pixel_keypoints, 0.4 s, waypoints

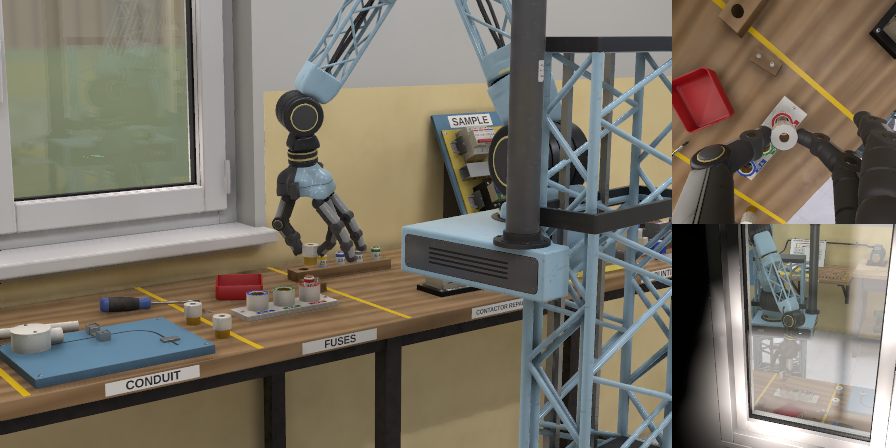R -53 44 2070, 7 94 33, 94 5 -33, 28, tips 0 -27 175, 30 99 175, 0 24 178, -30 97 175. Camera 547, 0 -98 -18

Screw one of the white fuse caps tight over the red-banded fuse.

R468450500465533499479533501t500513495i500497502m500479493r500498501
